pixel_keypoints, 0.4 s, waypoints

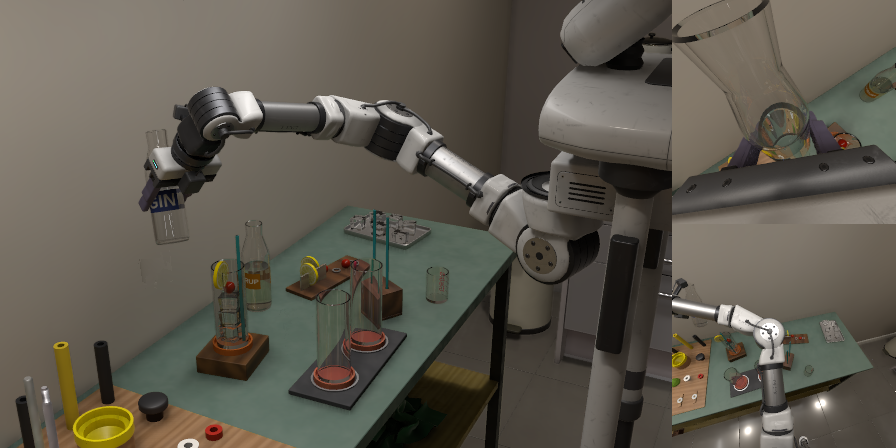R -295 -40 1439, -48 58 66, 74 -13 66, 58. Base. Camera 1701, -1 -92 -39

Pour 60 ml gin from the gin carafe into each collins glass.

R413350511364434490392432493
